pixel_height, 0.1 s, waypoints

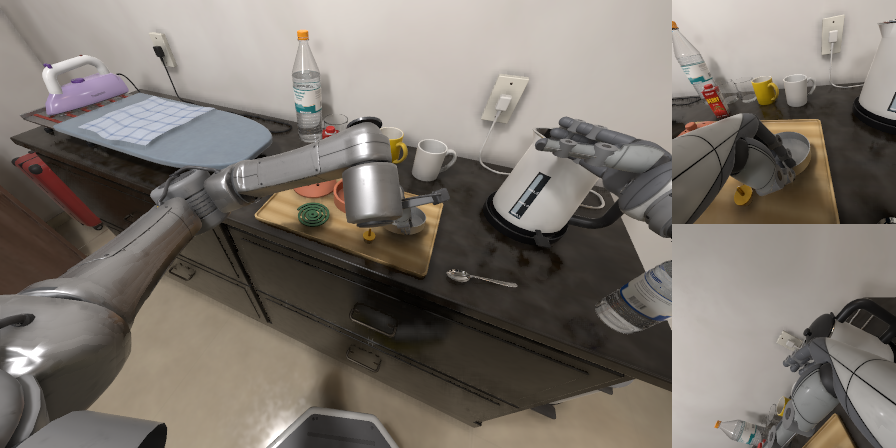R 323 179 347, -69 -4 73, 71 20 68, 104, tips 9 -10 133, 25 112 135, 7 113 135, -11 113 131. L 149 406 373, 42 91 1, 1 0 -100, 0, tips 17 -43 134, 26 -57 136, 7 -58 135, -11 -45 63. Camera 461, 0 73 69, 100 0 0

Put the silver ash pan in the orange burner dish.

R558133282500500500500 L398209090500500499500t501487495i498508497m499506497r500499498
